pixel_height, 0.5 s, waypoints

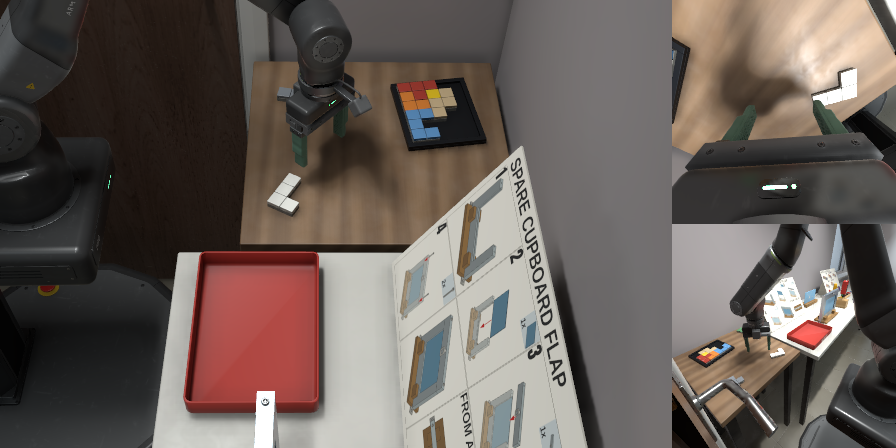R -6 975 953, 0 100 0, -67 1 -74, 82. Base. Camera 1033, 2 78 63, 100 -2 0

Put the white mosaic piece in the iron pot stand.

R283175046499474500500 B500500500
